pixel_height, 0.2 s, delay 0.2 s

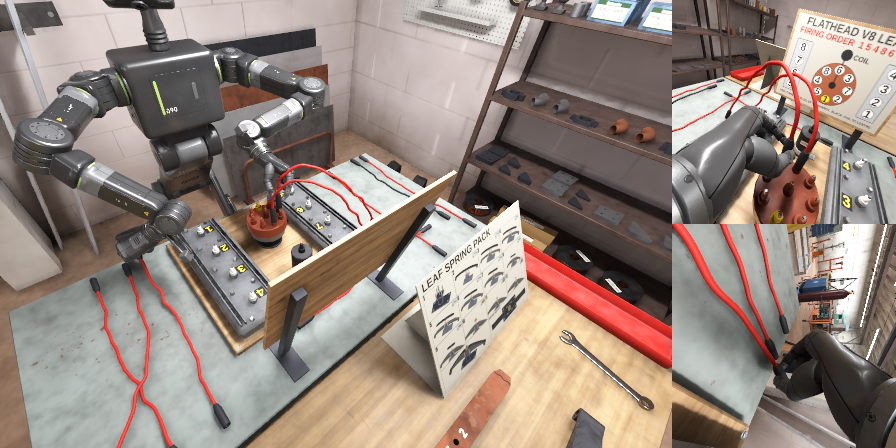R -539 719 610, -44 77 46, -72 0 -69, 3, tips 15 34 124, 16 58 125, 6 46 63, -10 42 56, -22 42 51. L -137 576 713, 2 63 -78, -99 11 6, 2, tips 17 -35 123, 16 -59 125, 7 -45 63, -10 -43 56, -22 -42 51. Base. Camera 764, 3 68 73, 100 -5 0

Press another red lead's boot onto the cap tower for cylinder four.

R137253044500500500497t506535483i507466481m500500500r500500501l500500500 L276188208500500499498t503469485i507531483m500500500r500501500l501501501 B500500500
